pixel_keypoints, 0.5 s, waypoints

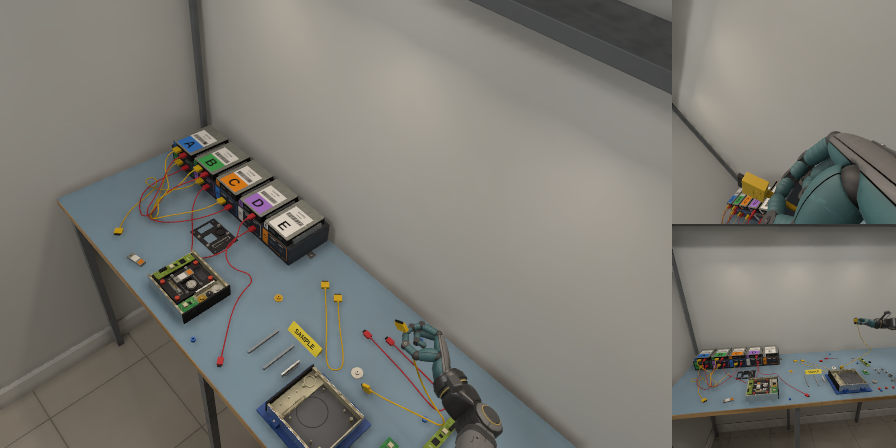R 131 212 1034, -89 -36 29, 46 -61 65, 0, tips 16 31 91, 16 43 92, 6 37 55. Base. Camera 1203, 10 -69 -72

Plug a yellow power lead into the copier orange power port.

R620698403574627447584620445t499505497i501495497m500500500
